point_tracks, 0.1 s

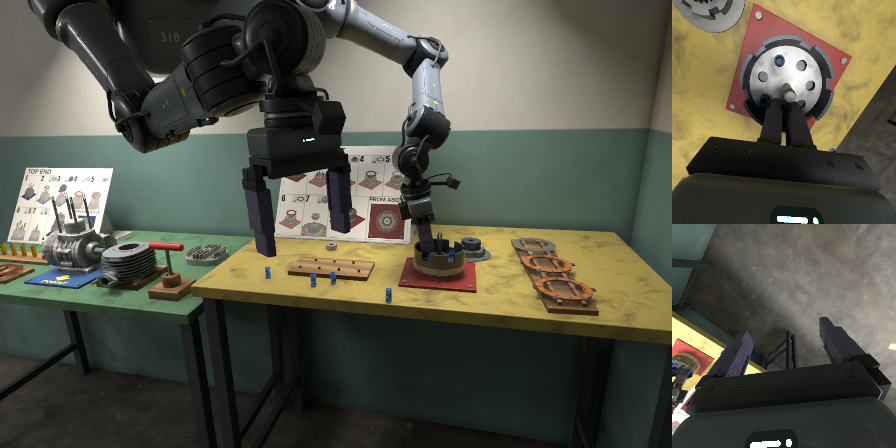R -36 10 505, 8 95 29, -79 24 -57, 94. L 214 51 1019, 24 93 27, -4 29 -96, 12. Base. Camera 431, -4 -96 -29
0: (293.4, 126.5, 0.470)
1: (341.9, 220.0, 0.537)
2: (260.8, 244.2, 0.472)
10: (416.5, 196.5, 0.986)
11: (427.1, 247.2, 1.003)
12: (425.0, 242.5, 1.034)
base: (0.000, 0.000, 0.000)

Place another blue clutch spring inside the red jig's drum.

0: (293.2, 126.5, 0.470)
1: (341.8, 220.1, 0.537)
2: (260.7, 244.2, 0.472)
10: (416.4, 200.0, 0.988)
11: (426.7, 249.7, 1.012)
12: (425.4, 246.7, 1.031)
